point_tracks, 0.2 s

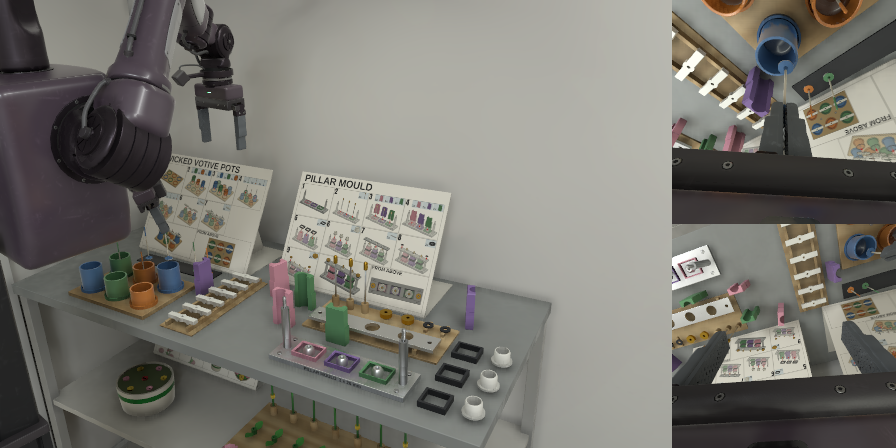R -247 -184 1322, 3 93 36, -75 -22 63, 110. L -433 9 1518, 33 85 42, -25 -35 90, 2. Base. Camera 729, -3 -93 -37
0: (216.9, 83.5, 1.278)
1: (241.5, 143.3, 1.281)
2: (204.2, 135.2, 1.363)
10: (140.9, 184.8, 1.468)
11: (163.0, 224.9, 1.528)
12: (162.9, 228.0, 1.509)
base: (0.000, 0.000, 0.000)

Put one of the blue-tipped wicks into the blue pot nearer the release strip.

0: (216.9, 83.5, 1.278)
1: (241.6, 143.3, 1.281)
2: (204.3, 135.2, 1.363)
10: (139.4, 186.3, 1.457)
11: (161.7, 226.8, 1.516)
12: (161.7, 229.7, 1.498)
